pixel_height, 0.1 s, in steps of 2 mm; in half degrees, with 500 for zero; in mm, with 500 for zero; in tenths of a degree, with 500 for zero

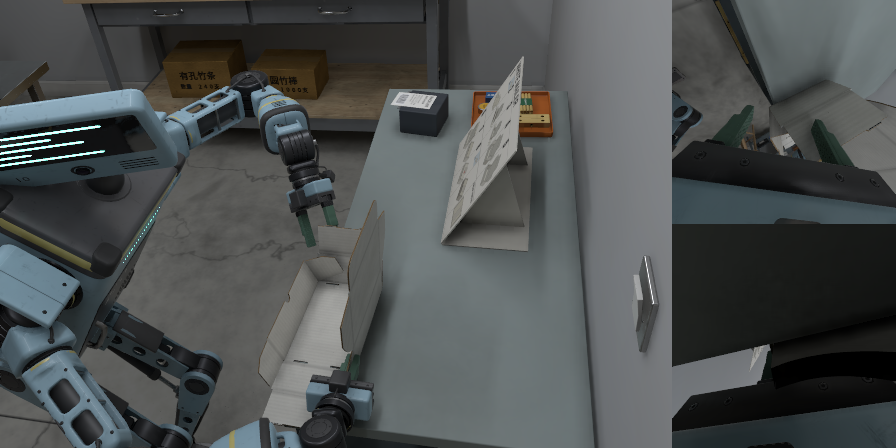R -72 992 822, 22 20 96, -97 -3 23, 3. L -129 955 1143, 20 76 -62, 66 -57 -48, 81. Base. Camera 1832, -6 62 78, 99 10 0

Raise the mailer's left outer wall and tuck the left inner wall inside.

R351361420500500500497 L316243438497473511503 B500500500
